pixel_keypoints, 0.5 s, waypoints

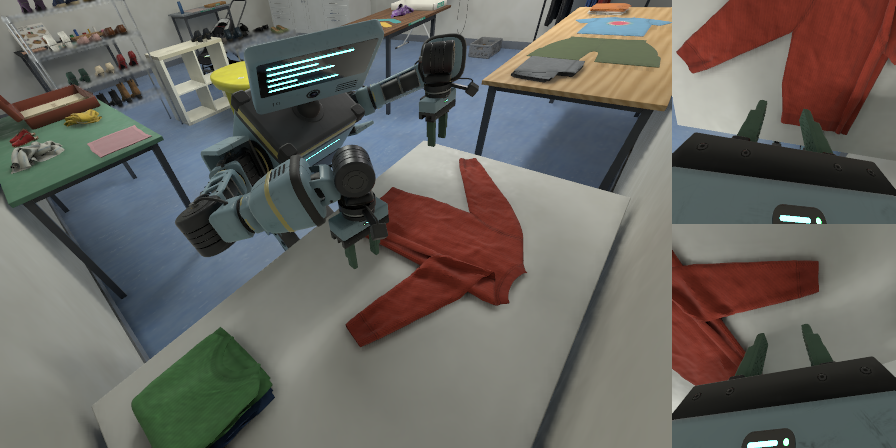R 60 67 660, 15 76 64, -81 47 -37, 49. L 288 -246 880, 18 76 62, -68 55 -49, 47. Base. Camera 669, -12 -73 -67

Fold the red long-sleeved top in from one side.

R514594518530630519507652528 L622308516615379511626364511 B500500500
